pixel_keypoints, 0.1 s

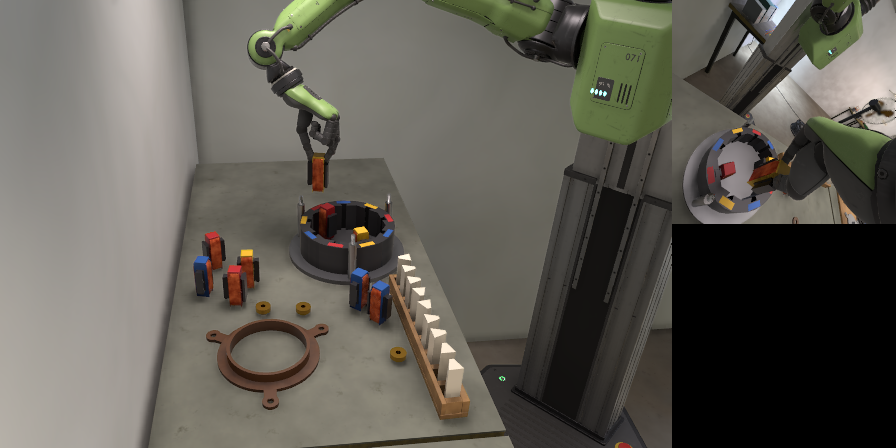R -35 -136 1231, -4 95 30, 99 7 -10, 6, tips 15 34 124, 15 64 125, 7 45 62, -10 43 56. Base. Camera 725, 2 -86 -50

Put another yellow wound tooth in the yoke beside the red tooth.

R483318509476409508486410508t505538480i507464480m500500500r500500500 B500500500
